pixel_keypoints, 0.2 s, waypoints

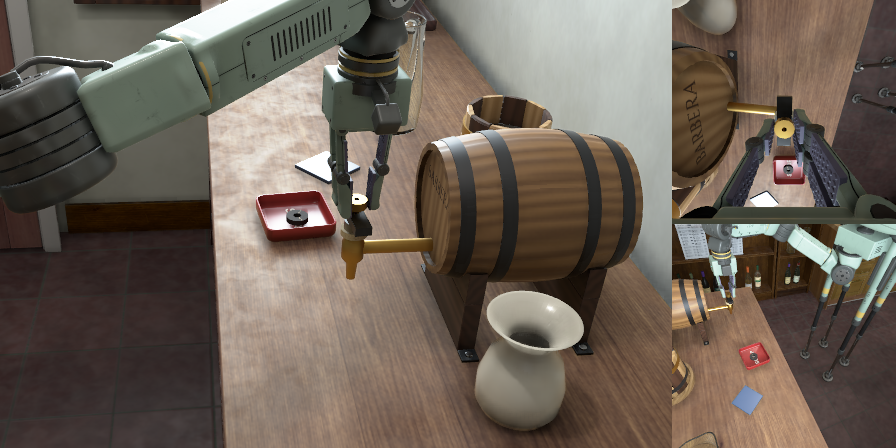R 25 -34 940, -6 85 52, -97 9 -24, 23. Camera 637, 6 -85 -52

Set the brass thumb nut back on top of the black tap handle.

R528308502538458494504450510
